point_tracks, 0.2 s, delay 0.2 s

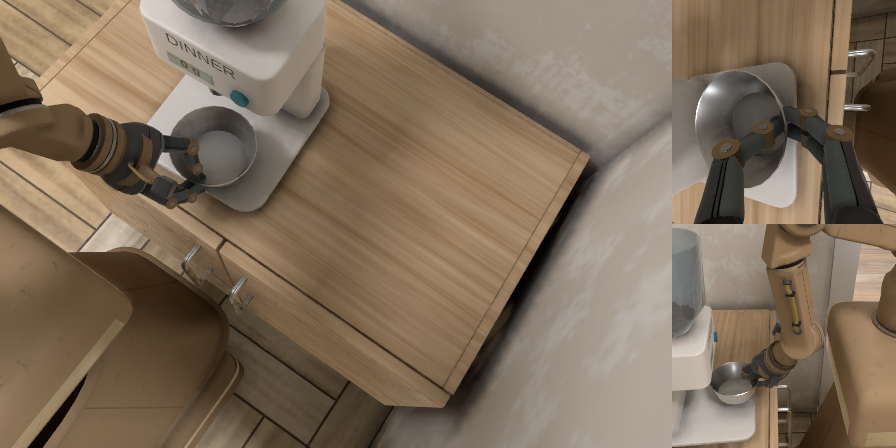R -171 -53 692, 53 20 83, -47 88 9, 0, tips 0 -4 119, 10 4 120, -10 6 121. Camera 718, 8 -30 -95
0: (111.6, 149.5, 0.593)
1: (198.8, 172.2, 0.691)
2: (191.5, 186.6, 0.693)
3: (0.000, -0.004, 0.119)
4: (0.010, 0.004, 0.120)
5: (-0.010, 0.006, 0.121)

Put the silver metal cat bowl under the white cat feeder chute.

0: (123.9, 118.2, 0.612)
1: (206.3, 142.4, 0.711)
2: (199.6, 156.8, 0.713)
3: (0.000, 0.017, 0.105)
4: (0.010, -0.017, 0.106)
5: (-0.010, -0.016, 0.108)
